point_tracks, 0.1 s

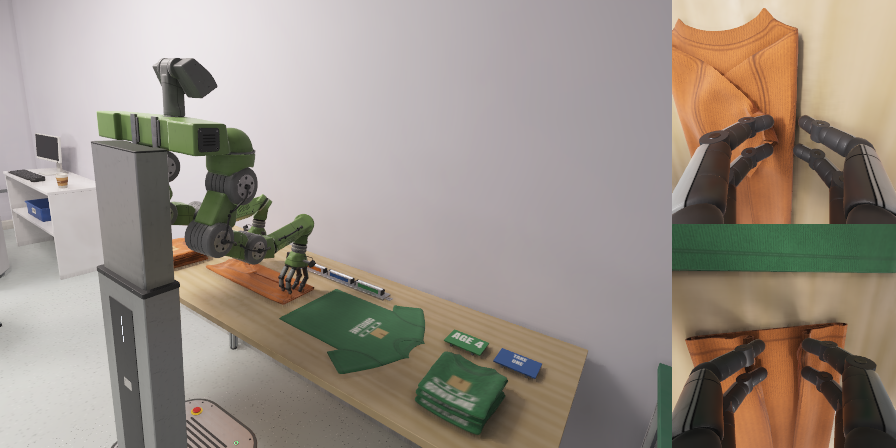R -172 252 1572, -18 98 12, -59 -1 -81, 40, tips 18 -28 146, 18 28 146, -18 28 146, -18 -28 147. L -379 156 1828, -19 97 13, 60 1 80, 26, tips 19 23 145, 18 -19 145, -18 -20 145, -18 19 145. Base. Camera 733, 6 -96 -29
0: (296.3, 257.8, 1.557)
1: (296.2, 286.5, 1.596)
2: (285.7, 288.3, 1.548)
3: (0.018, -0.028, 0.146)
4: (0.018, 0.028, 0.146)
5: (-0.018, 0.028, 0.146)
6: (-0.018, -0.028, 0.147)
10: (256.2, 231.8, 1.812)
11: (255.7, 257.0, 1.846)
12: (248.0, 257.6, 1.809)
13: (0.019, 0.023, 0.145)
14: (0.018, -0.019, 0.145)
15: (-0.018, -0.020, 0.145)
16: (-0.018, 0.019, 0.145)
base: (0.000, 0.000, 0.000)

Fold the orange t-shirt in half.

0: (297.7, 257.1, 1.563)
1: (299.1, 284.8, 1.609)
2: (288.7, 287.6, 1.561)
3: (0.018, -0.029, 0.146)
5: (-0.018, 0.028, 0.147)
10: (257.4, 231.1, 1.817)
11: (259.6, 255.6, 1.863)
12: (249.6, 257.3, 1.816)
13: (0.019, 0.028, 0.146)
14: (0.018, -0.028, 0.147)
15: (-0.018, -0.028, 0.147)
16: (-0.018, 0.028, 0.147)
